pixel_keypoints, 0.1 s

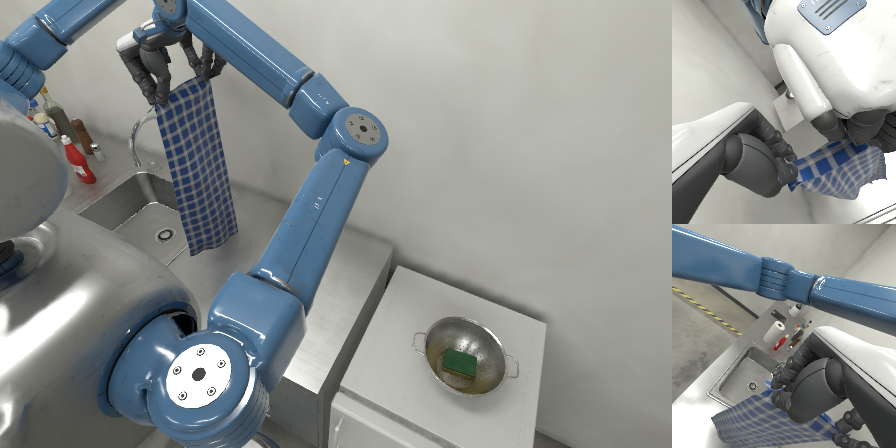R -439 -309 909, -10 66 74, -89 -39 22, 0, tips 19 45 176, 32 64 176, 4 66 176, -14 61 79, -31 60 72. L -346 -402 1004, -9 68 73, -89 -38 25, 0, tips 24 -48 176, 33 -69 178, 8 -66 176, -14 -61 80, -31 -60 72. Camera 1149, 3 -69 -72

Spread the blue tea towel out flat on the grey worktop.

R305235500322312500316308500t505531489i497490496m503490494r499500500l501500500 L364205502369273503375276503t501469488i496515493m499511493r500500500l501500500
